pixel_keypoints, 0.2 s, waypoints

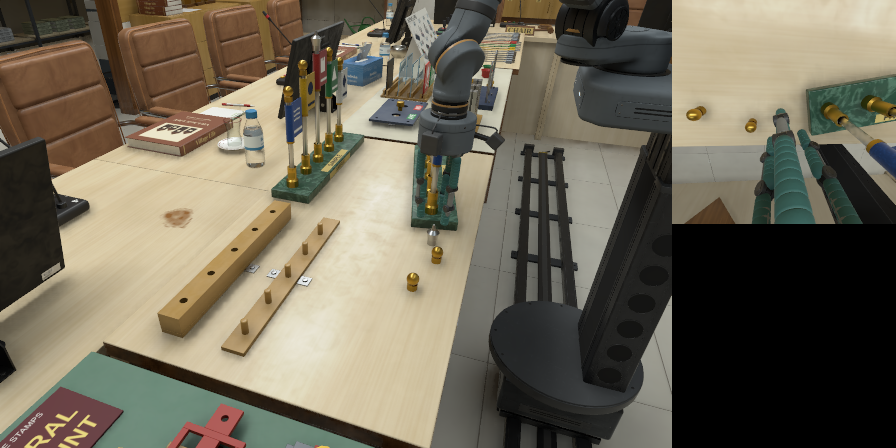R 200 -26 935, 0 86 51, -41 -47 78, 44. Base. Camera 535, 0 -86 -52

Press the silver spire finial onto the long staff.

R605401505608495505589473505 B500500500
